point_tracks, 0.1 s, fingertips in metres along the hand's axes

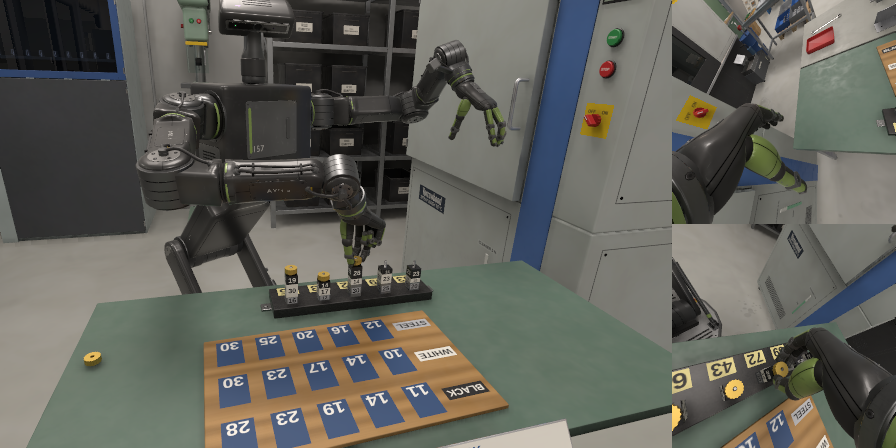R 41 72 883, -4 94 34, 52 -27 81, 18, tips 15 31 124, 23 64 125, 6 64 125, -9 41 57, -21 40 52. L 348 -218 1049, -4 94 34, -71 -26 65, 96, tips 15 12 123, 21 -106 124, 4 -106 125, -13 -107 122, -28 -104 102. Base. Camera 480, 3 -94 -34
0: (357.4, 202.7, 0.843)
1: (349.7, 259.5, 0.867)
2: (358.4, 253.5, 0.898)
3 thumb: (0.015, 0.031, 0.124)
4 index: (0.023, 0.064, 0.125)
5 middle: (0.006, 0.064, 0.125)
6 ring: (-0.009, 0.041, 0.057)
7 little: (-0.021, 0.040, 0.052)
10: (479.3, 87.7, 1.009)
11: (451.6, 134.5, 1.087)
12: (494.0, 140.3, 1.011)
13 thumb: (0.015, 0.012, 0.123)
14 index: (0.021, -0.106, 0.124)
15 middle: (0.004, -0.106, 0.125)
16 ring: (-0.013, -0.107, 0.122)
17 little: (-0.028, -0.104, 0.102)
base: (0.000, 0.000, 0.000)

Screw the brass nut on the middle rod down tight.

0: (357.2, 202.7, 0.842)
1: (349.9, 257.6, 0.877)
2: (358.6, 255.3, 0.889)
3 thumb: (0.017, 0.043, 0.121)
4 index: (0.022, 0.058, 0.123)
5 middle: (0.006, 0.057, 0.122)
6 ring: (-0.010, 0.041, 0.057)
7 little: (-0.021, 0.041, 0.052)
10: (479.4, 87.8, 1.009)
11: (451.7, 134.6, 1.088)
12: (494.1, 140.4, 1.012)
base: (0.000, 0.000, -0.001)
